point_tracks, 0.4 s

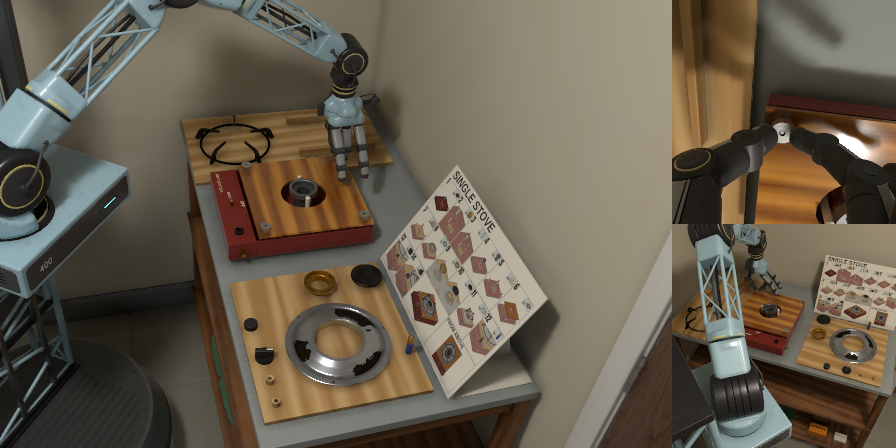R 5 -191 1965, -8 75 65, 35 64 -69, 10, tips 0 -18 175, 30 112 167, 0 15 176, -30 111 167. Base. Camera 1247, 8 -75 -65
0: (340.7, 110.8, 1.886)
1: (334.7, 146.5, 1.975)
2: (338.8, 153.2, 1.954)
3: (0.000, -0.018, 0.175)
4: (0.030, 0.112, 0.167)
5: (0.000, 0.015, 0.176)
6: (-0.030, 0.111, 0.167)
base: (0.000, 0.000, 0.000)

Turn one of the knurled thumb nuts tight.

0: (340.1, 112.0, 1.889)
1: (337.6, 149.2, 1.975)
2: (334.7, 153.1, 1.960)
3: (0.000, -0.014, 0.174)
4: (0.030, 0.110, 0.169)
5: (0.000, 0.010, 0.174)
6: (-0.030, 0.109, 0.168)
